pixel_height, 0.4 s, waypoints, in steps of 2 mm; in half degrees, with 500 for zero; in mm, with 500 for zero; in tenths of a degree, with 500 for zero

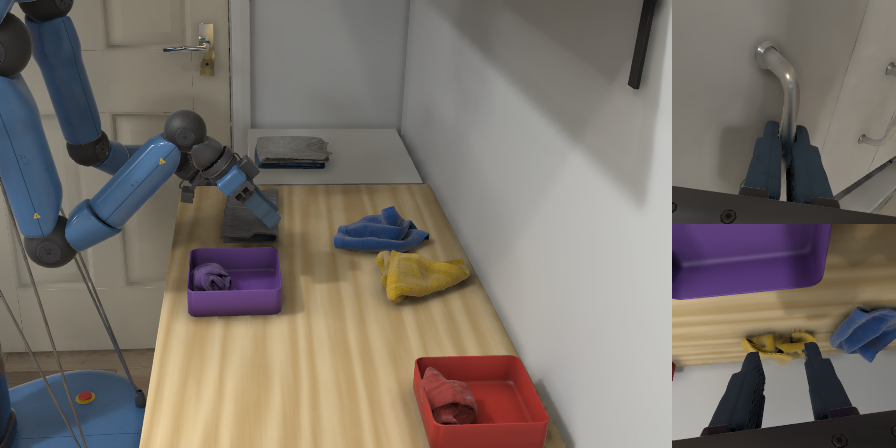R -101 663 1431, 67 74 8, -18 6 98, 36. L -231 955 2126, 78 61 8, -61 79 -6, 12. Base. Camera 1590, 1 43 90, 100 -3 0

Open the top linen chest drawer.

R269213464500500500500 L181203317499500500489 B500500500
